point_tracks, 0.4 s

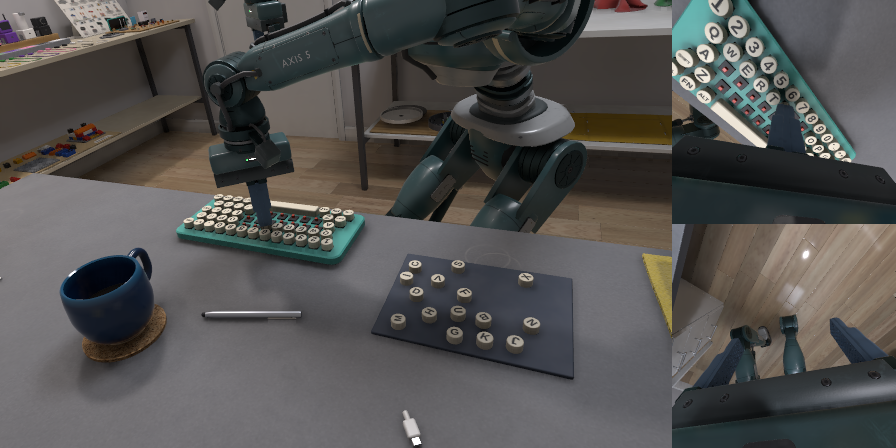R -135 -334 950, 10 85 52, -41 -44 80, 110. L -111 -11 698, 10 84 53, -96 23 -17, 0. Base. Camera 385, -10 -85 -52
0: (260.0, 0.9, 0.887)
1: (280.6, 69.1, 0.898)
2: (262.0, 59.3, 1.002)
10: (247.0, 142.8, 0.635)
11: (256.7, 217.1, 0.696)
12: (269.4, 214.2, 0.700)
base: (0.000, 0.000, 0.000)

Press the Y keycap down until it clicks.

0: (259.7, 1.2, 0.887)
1: (280.3, 69.5, 0.898)
2: (261.8, 59.6, 1.001)
10: (248.8, 151.9, 0.642)
11: (258.3, 224.6, 0.704)
12: (271.0, 221.7, 0.707)
